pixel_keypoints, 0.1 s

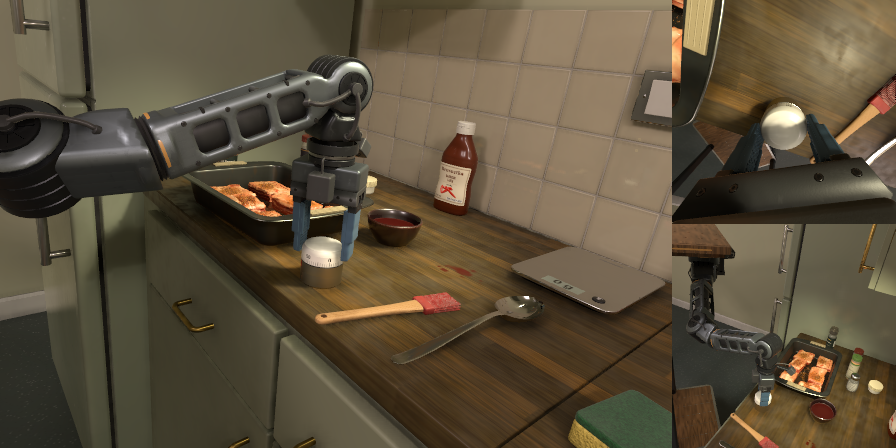R -18 31 686, -9 93 35, 95 19 -26, 61. Camera 321, 10 -93 -34

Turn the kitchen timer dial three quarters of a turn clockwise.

R493424507465536507506553504
